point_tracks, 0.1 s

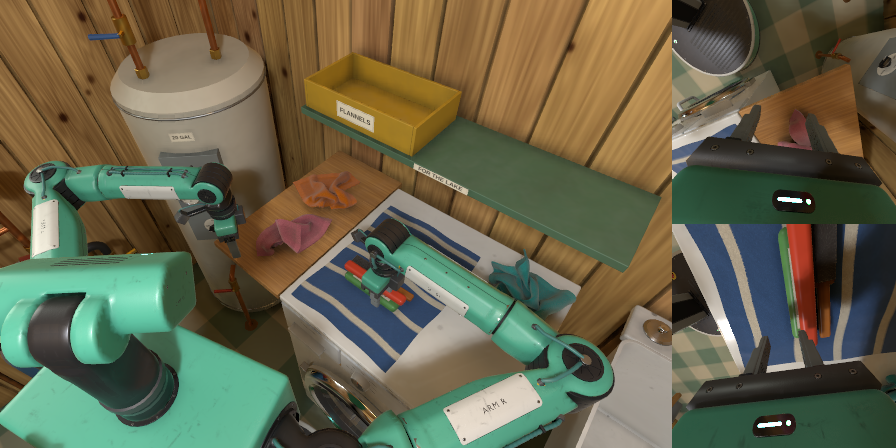R 111 171 932, 3 66 75, 65 -58 48, 42. L -263 48 999, 3 65 76, -25 -73 64, 67. Base. Camera 899, -3 -66 -75
0: (384.1, 265.0, 0.842)
1: (373.1, 302.2, 0.917)
2: (388.4, 285.0, 0.947)
10: (222.2, 209.9, 0.908)
11: (232.5, 229.0, 1.026)
12: (235.3, 254.3, 0.971)
base: (0.000, 0.000, 0.000)

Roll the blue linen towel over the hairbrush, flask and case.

0: (386.9, 274.0, 0.826)
1: (375.6, 311.2, 0.901)
2: (391.0, 293.4, 0.931)
10: (233.7, 215.5, 0.903)
11: (245.1, 234.6, 1.020)
12: (243.7, 259.2, 0.967)
